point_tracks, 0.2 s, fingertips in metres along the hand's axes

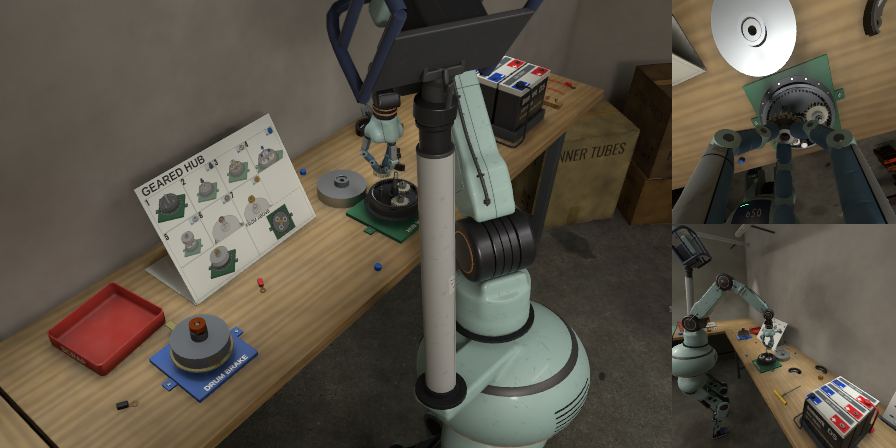R 119 -150 1734, 1 77 63, 100 0 -1, 15, tips 0 -15 146, 14 8 145, -13 8 145. Base. Camera 1133, -1 -77 -63
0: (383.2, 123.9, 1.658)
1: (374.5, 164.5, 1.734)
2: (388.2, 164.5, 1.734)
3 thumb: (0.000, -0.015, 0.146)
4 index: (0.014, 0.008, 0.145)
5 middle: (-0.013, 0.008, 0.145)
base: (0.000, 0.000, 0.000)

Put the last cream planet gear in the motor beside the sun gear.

0: (382.7, 133.6, 1.674)
1: (376.2, 173.3, 1.750)
2: (384.1, 173.4, 1.750)
3 thumb: (0.000, -0.003, 0.140)
4 index: (0.000, -0.001, 0.137)
5 middle: (0.002, -0.001, 0.137)
